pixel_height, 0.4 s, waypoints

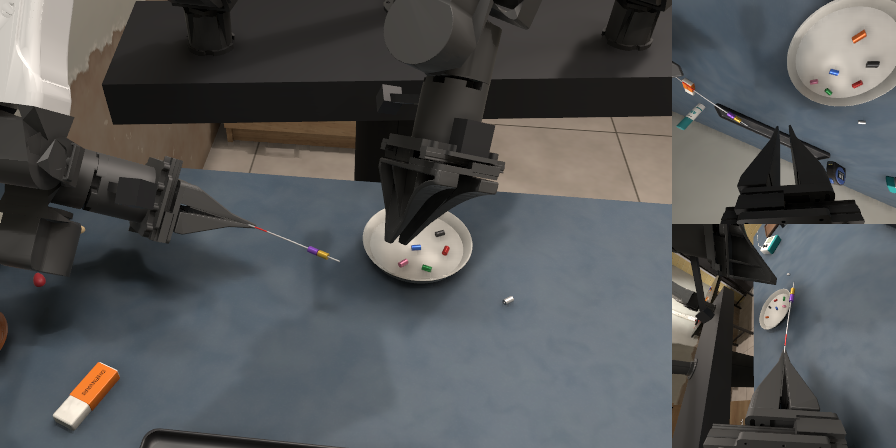R -90 454 467, 85 49 18, -27 71 -65, 0. L 62 442 444, -19 79 -58, 90 38 23, 13. Camera 525, 0 70 72, 100 -1 0

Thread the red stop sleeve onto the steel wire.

R243222072500500500500 L438229053519555463500
